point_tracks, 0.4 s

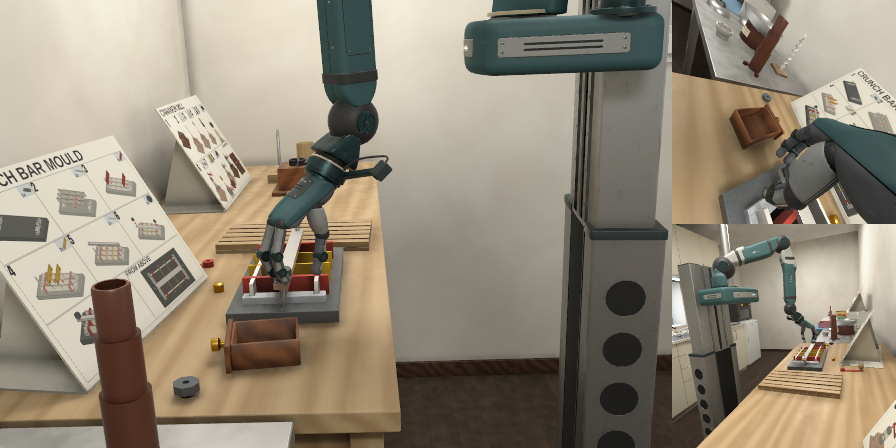R -54 68 1019, 5 96 26, -86 17 -48, 40, tips 15 19 124, 23 74 125, 6 74 125. Base. Camera 412, -5 -96 -26
0: (293.0, 189.6, 0.988)
1: (316.0, 265.2, 1.034)
2: (280.1, 273.5, 1.005)
3: (0.015, 0.019, 0.124)
4: (0.023, 0.074, 0.125)
5: (0.006, 0.074, 0.125)
base: (0.000, 0.000, 0.000)

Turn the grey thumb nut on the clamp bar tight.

0: (280.9, 188.3, 1.006)
1: (304.9, 262.7, 1.051)
2: (268.5, 270.5, 1.025)
